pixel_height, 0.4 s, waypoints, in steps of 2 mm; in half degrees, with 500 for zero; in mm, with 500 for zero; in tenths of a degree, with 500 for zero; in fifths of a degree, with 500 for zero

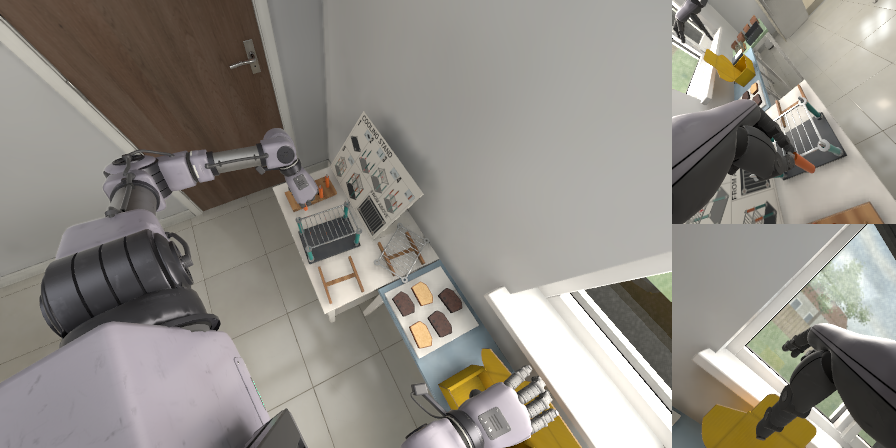R 339 594 -83, 65 74 16, 66 -65 37, 96, tips 15 -12 123, 26 105 124, 5 106 125, -16 106 122, -40 102 103. L -110 719 425, 3 98 19, -51 -15 85, 0, tips 14 -37 124, 21 -54 126, 5 -45 63, -12 -42 56, -28 -39 51. Base. Head 55 65. Camera 1722, 0 90 43, 100 0 0

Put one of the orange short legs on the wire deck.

R501385564500500501500 L302221510492517502500t503490497i499511496m500500500r500500500l500500500 B500499500 E499500
